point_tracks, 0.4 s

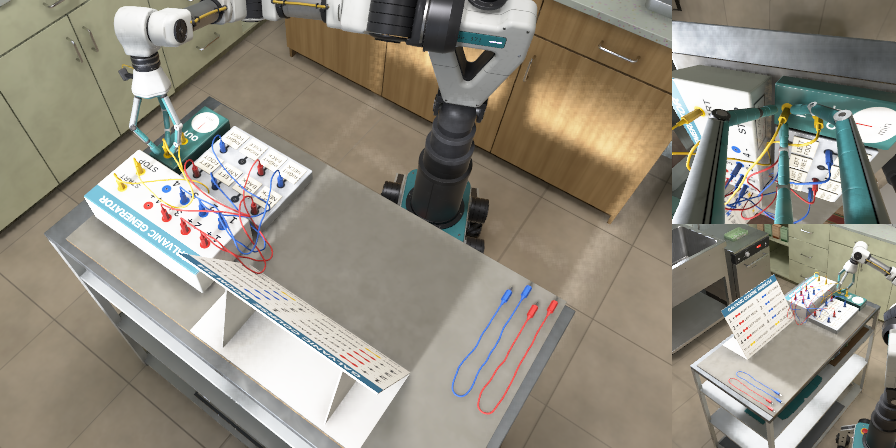R -407 -182 1398, 2 79 61, 87 -32 38, 23, tips 0 -18 200, 16 9 200, -15 9 199. Base. Camera 1157, 1 -55 -84
0: (154.1, 100.8, 1.324)
1: (155.7, 149.3, 1.390)
2: (173.3, 144.5, 1.406)
3: (0.000, -0.018, 0.200)
4: (0.016, 0.009, 0.200)
5: (-0.015, 0.009, 0.199)
base: (0.000, 0.000, 0.000)

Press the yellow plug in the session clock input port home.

0: (151.1, 100.0, 1.292)
1: (154.7, 145.4, 1.373)
2: (171.7, 138.8, 1.389)
4: (0.015, 0.009, 0.200)
5: (-0.016, 0.009, 0.199)
